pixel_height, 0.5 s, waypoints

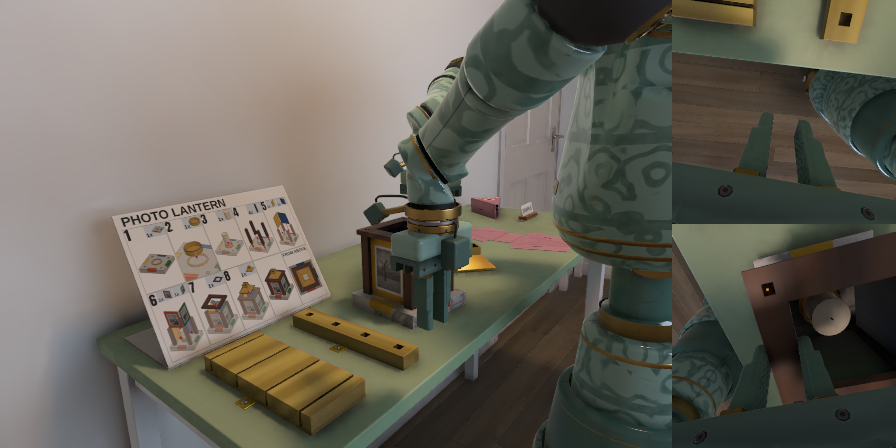R 172 226 858, -1 100 -1, -65 0 76, 27. L 116 263 561, 0 100 1, 76 -1 65, 22. Base. Camera 394, -1 23 97, 100 5 0

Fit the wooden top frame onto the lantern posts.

R428234162500500500474 L431315131 B500500500
